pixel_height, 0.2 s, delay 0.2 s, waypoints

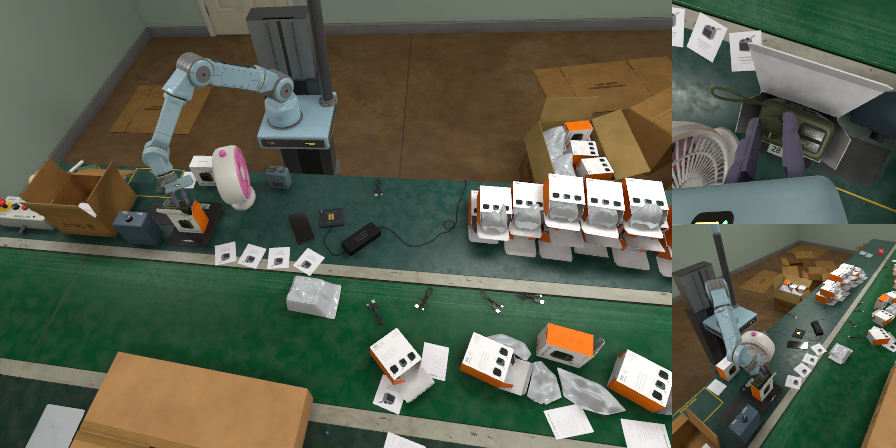R -708 1134 948, 19 85 -49, -93 0 -36, 23. Base. Camera 1312, -8 81 58, 99 10 0

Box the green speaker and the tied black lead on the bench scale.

R180206158500501500477 B500499500
